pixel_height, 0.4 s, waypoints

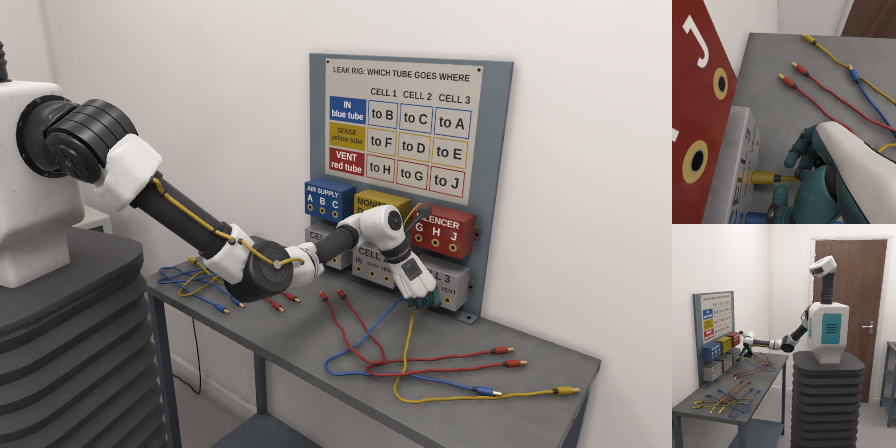R 209 567 1025, 19 82 54, 54 37 -75, 11, tips 18 29 106, 17 66 108, 6 44 77, -10 40 69, -21 39 59. Base. Camera 636, 0 36 93, 100 -1 0

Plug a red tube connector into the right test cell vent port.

R418302085487530494501t500499500i500500500m500500498r500500498l500500500 B500500500
